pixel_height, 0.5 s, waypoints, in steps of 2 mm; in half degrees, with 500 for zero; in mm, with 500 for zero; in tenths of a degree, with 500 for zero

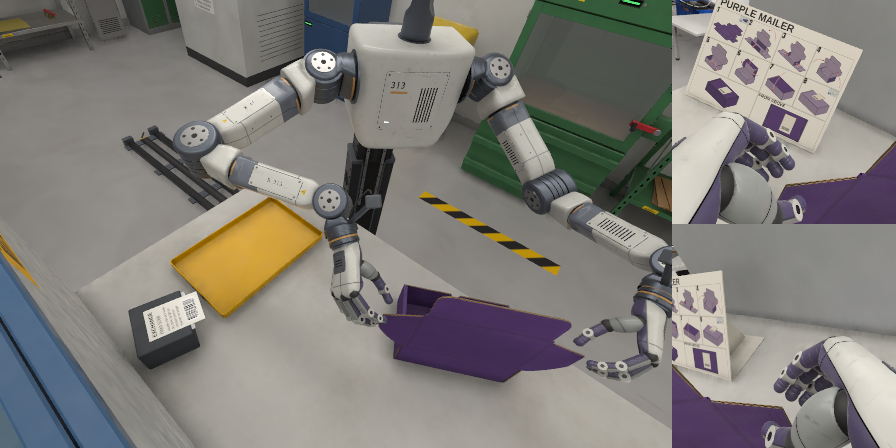R 132 571 303, 71 61 -34, -43 0 -90, 29, tips 15 24 124, 21 68 125, 4 68 125, -12 68 122, -28 71 109. L 503 572 230, -79 62 -5, -6 0 100, 26, tips 15 -26 125, 21 -67 126, 4 -67 126, -13 -67 121, -27 -72 109. Base. Camera 1663, 6 74 67, 100 -8 0

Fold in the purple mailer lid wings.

R390315538498500501485t500506500i500490500m500490500r500488500l500489500 L572355538498500501480t500490500i500512500m500512500r500510500l500511500 B500500500
